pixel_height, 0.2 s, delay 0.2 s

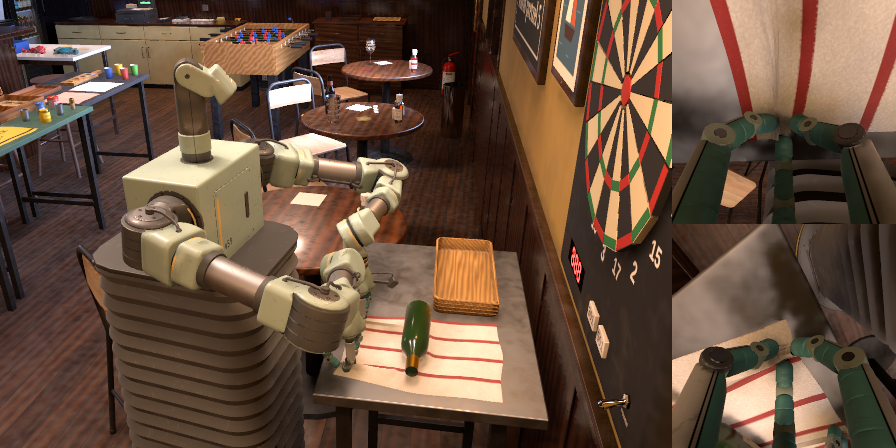R 9 862 1101, 0 100 0, -32 0 95, 16, tips 0 -15 146, 14 8 146, -14 9 146. L 39 861 1267, 0 100 -1, 32 -1 -95, 15, tips 0 15 147, 14 -8 146, -14 -8 147. Base. Camera 876, 0 43 90, 100 1 0

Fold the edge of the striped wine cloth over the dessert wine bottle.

R345361012500500500488t500506500i494497500m506496500 L355321012501500500486t500492500i494503500m507505500 B500500500
